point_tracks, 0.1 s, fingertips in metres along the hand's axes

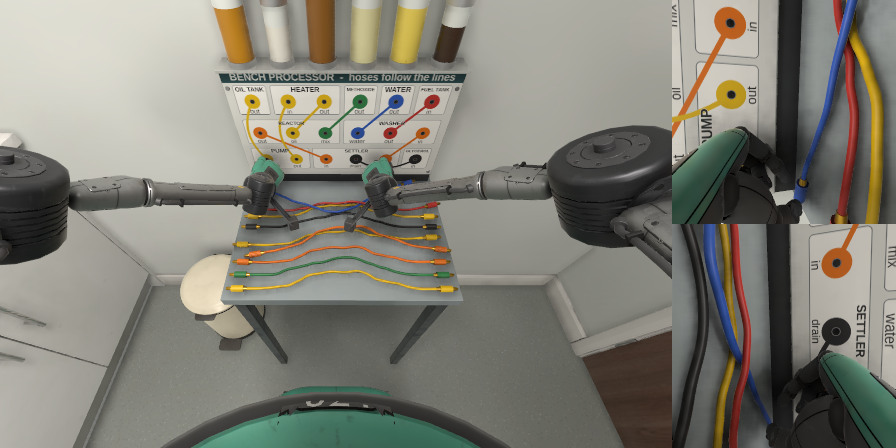R 139 -104 765, 58 8 81, -51 -74 43, 10, tips 15 29 124, 16 64 126, 6 43 74, -10 40 66, -21 39 59. L -205 -105 765, -58 10 81, -50 74 -45, 11, tips 15 -29 124, 15 -65 125, 6 -44 74, -10 -41 66, -21 -39 59. Base. Head 0 50. Camera 579, 0 -60 -80
0: (364.5, 174.9, 0.667)
1: (389.5, 188.4, 0.758)
2: (383.0, 180.9, 0.771)
3 thumb: (0.015, 0.029, 0.124)
4 index: (0.016, 0.064, 0.126)
5 middle: (0.006, 0.043, 0.074)
6 ring: (-0.010, 0.040, 0.066)
7 little: (-0.021, 0.039, 0.059)
10: (278.0, 173.7, 0.668)
11: (255.9, 188.1, 0.758)
12: (262.9, 180.4, 0.772)
13 thumb: (0.015, -0.029, 0.124)
14 index: (0.015, -0.065, 0.125)
15 middle: (0.006, -0.044, 0.074)
16 ring: (-0.010, -0.041, 0.066)
17 little: (-0.021, -0.039, 0.059)
base: (0.000, 0.000, 0.000)
head: (0.002, 0.872)

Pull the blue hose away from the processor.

0: (363.8, 177.8, 0.676)
1: (388.4, 190.7, 0.767)
2: (382.1, 183.3, 0.780)
4 index: (0.015, 0.064, 0.126)
10: (278.7, 177.2, 0.678)
11: (256.9, 190.9, 0.768)
12: (263.8, 183.3, 0.781)
13 thumb: (0.015, -0.028, 0.124)
14 index: (0.015, -0.064, 0.125)
